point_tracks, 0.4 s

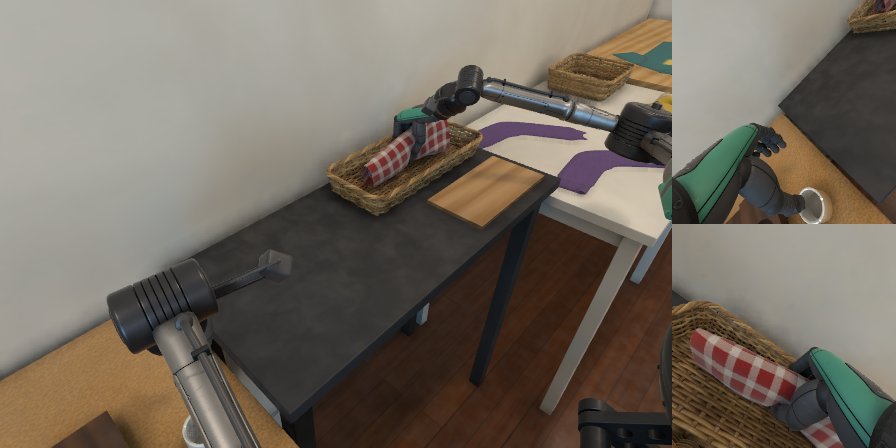R 160 -170 1034, -10 77 63, -72 -49 50, 13, tips 15 26 125, 21 56 127, 4 52 126, -13 48 122, -28 65 109. L -170 156 536, 2 78 62, 52 52 -68, 72, tips 15 -3 125, 21 -91 125, 4 -90 125, -12 -91 122, -28 -92 108. Base. Camera 1396, -2 -79 -61
0: (413.5, 103.0, 0.959)
1: (408.4, 153.9, 1.026)
2: (397.3, 148.2, 1.042)
3: (0.015, 0.026, 0.125)
4: (0.021, 0.056, 0.127)
5: (0.004, 0.052, 0.126)
6: (-0.013, 0.048, 0.122)
7: (-0.028, 0.065, 0.109)
10: (171.4, 281.2, 0.461)
11: (208.3, 378.8, 0.504)
12: (185.3, 324.6, 0.567)
13: (0.015, -0.003, 0.125)
14: (0.021, -0.091, 0.125)
15: (0.004, -0.090, 0.125)
16: (-0.012, -0.091, 0.122)
17: (-0.028, -0.092, 0.108)
base: (0.000, 0.000, 0.000)

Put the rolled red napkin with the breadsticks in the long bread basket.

0: (415.2, 110.6, 0.961)
1: (414.7, 161.7, 1.022)
2: (407.7, 159.3, 1.033)
3: (0.015, 0.030, 0.124)
4: (0.021, 0.051, 0.125)
5: (0.004, 0.053, 0.126)
6: (-0.012, 0.047, 0.122)
10: (171.5, 281.0, 0.461)
11: (208.4, 378.5, 0.504)
12: (185.4, 324.4, 0.566)
17: (-0.028, -0.093, 0.108)
